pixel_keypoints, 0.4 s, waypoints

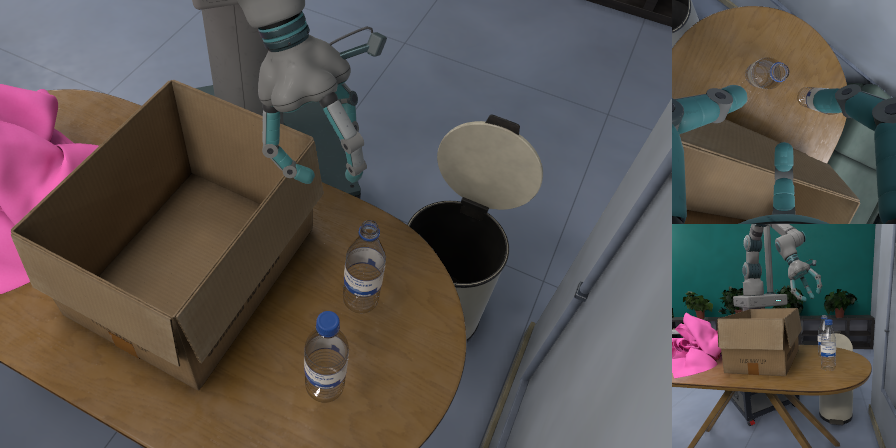R -1 -85 896, 32 79 52, -44 61 -66, 72, tips 0 -51 178, 37 22 177, -37 21 177. Camera 1582, 4 -60 -80

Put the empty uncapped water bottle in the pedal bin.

R517355518547438524526497512t500501501i506503502m494504502
